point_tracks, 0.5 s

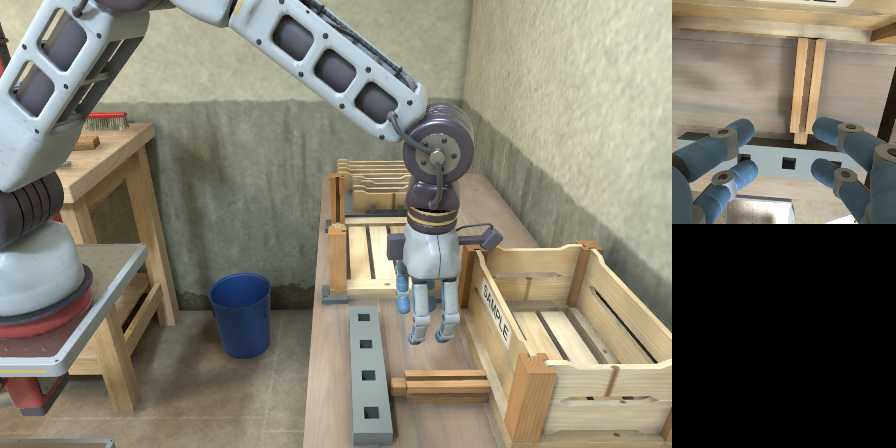R 119 130 639, 2 88 48, 10 48 -87, 44, tips 19 -30 146, 18 30 147, -18 30 146, -18 -30 146. Base. Camera 522, -1 -89 -46
0: (428.4, 242.7, 0.581)
1: (415.7, 302.8, 0.667)
2: (427.7, 333.4, 0.611)
3: (0.019, -0.030, 0.146)
4: (0.018, 0.030, 0.147)
5: (-0.018, 0.030, 0.146)
6: (-0.018, -0.030, 0.146)
base: (0.000, 0.000, 0.000)

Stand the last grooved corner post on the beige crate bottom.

0: (433.6, 274.1, 0.576)
1: (422.5, 330.7, 0.662)
2: (430.4, 364.5, 0.605)
4: (0.018, 0.031, 0.147)
6: (-0.018, -0.029, 0.146)
